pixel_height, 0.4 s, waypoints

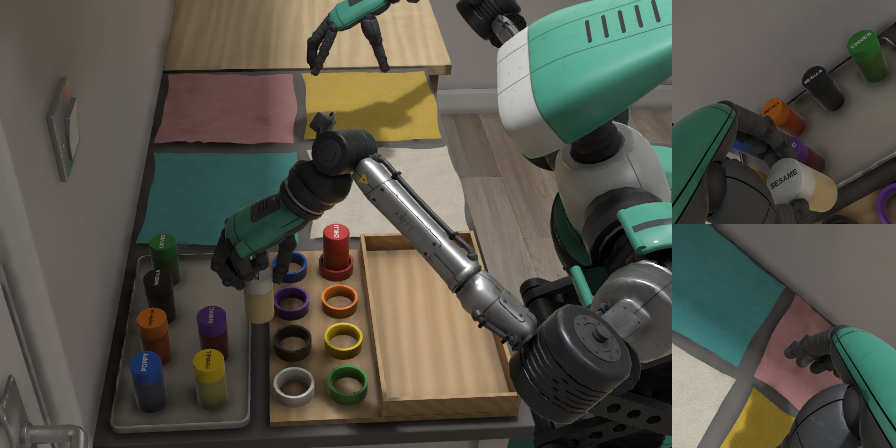R 32 701 1296, 0 100 0, -100 0 -7, 96, tips 15 -12 123, 21 106 124, 4 106 125, -13 107 122, -28 104 102. L -89 731 804, 0 100 0, 100 0 7, 30, tips 15 -24 124, 24 -69 125, 6 -70 125, -10 -43 56, -22 -42 51. Base. Camera 863, 1 63 78, 100 -1 0

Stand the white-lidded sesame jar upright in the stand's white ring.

R349066161 L284315130500500499485t502479494i498511497m500509497r500500500l500500500 B500500500
